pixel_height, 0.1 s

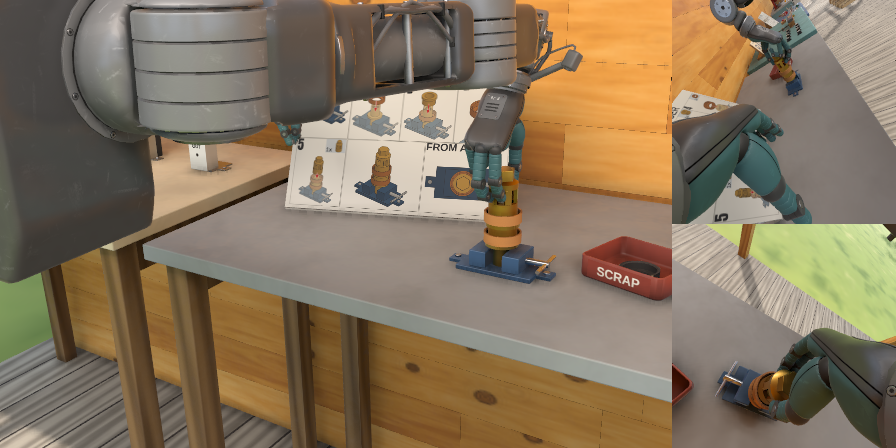R 233 351 1097, 17 97 20, -64 26 -72, 35, tips 15 23 124, 23 70 124, 6 75 124, -10 40 63. L -146 313 1306, 1 100 0, -96 1 29, 96, tips 15 12 123, 21 -106 124, 4 -106 125, -13 -107 122. Base. Camera 483, -1 34 94, 100 4 0

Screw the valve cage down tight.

R504184133500544500484t504540483i498480494m499475492r500500497 L258137170 B500500500
